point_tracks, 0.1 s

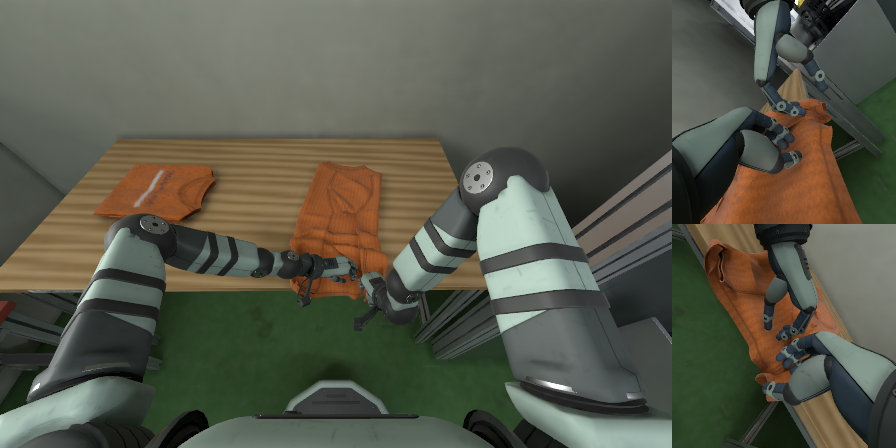R 86 195 687, -1 59 81, -27 -78 57, 33, tips 12 16 104, 18 61 105, 3 63 105, -12 61 102. L 33 160 726, 34 52 79, -90 41 12, 13, tips 13 -27 104, 18 -52 105, 3 -52 105, -11 -53 102. Base. Head 0 52. Camera 689, 0 -61 -79
0: (371.8, 275.4, 0.590)
1: (369.5, 302.8, 0.672)
2: (363.0, 284.8, 0.702)
3: (0.012, 0.016, 0.104)
4: (0.018, 0.061, 0.105)
5: (0.003, 0.063, 0.105)
6: (-0.012, 0.061, 0.102)
10: (332.1, 261.6, 0.632)
11: (341.3, 279.8, 0.728)
12: (351.5, 275.5, 0.724)
13: (0.013, -0.027, 0.104)
14: (0.018, -0.052, 0.105)
15: (0.003, -0.052, 0.105)
16: (-0.011, -0.053, 0.102)
base: (0.000, 0.000, 0.000)
head: (-0.001, 0.906)

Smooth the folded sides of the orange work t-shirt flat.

0: (371.9, 276.9, 0.587)
1: (370.2, 305.7, 0.667)
2: (362.6, 284.6, 0.701)
3: (0.013, 0.012, 0.104)
4: (0.017, 0.066, 0.105)
5: (0.003, 0.067, 0.105)
6: (-0.011, 0.066, 0.102)
10: (331.8, 262.1, 0.634)
11: (340.3, 280.6, 0.730)
12: (351.7, 275.8, 0.726)
13: (0.014, -0.023, 0.105)
head: (0.002, 0.907)
